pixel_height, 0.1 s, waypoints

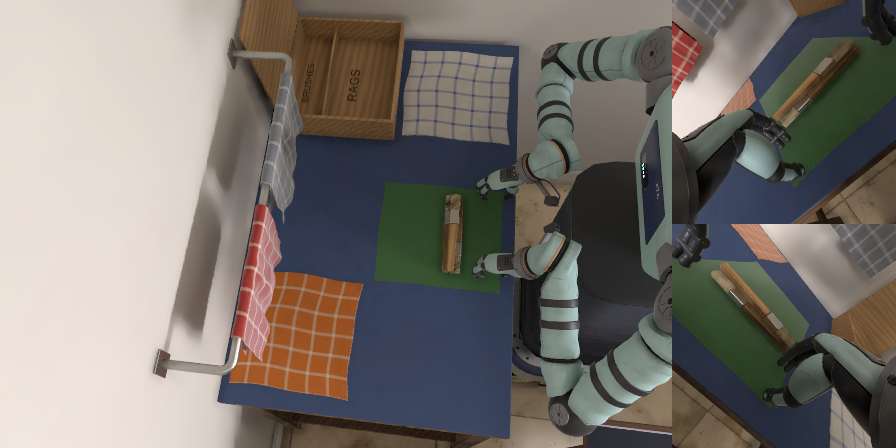R 249 1328 606, 0 100 0, -99 0 11, 35, tips 13 16 105, 17 63 106, 3 63 105. L 225 1327 422, 0 100 0, 99 0 -13, 33, tips 13 -16 105, 18 -62 105, 3 -62 106. Base. Camera 1364, -8 92 38, 100 9 0

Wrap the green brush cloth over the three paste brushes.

R495198024499501501501t500500500i500500500 L492273025500501500501t500500500i500500500m500500500 B500500500
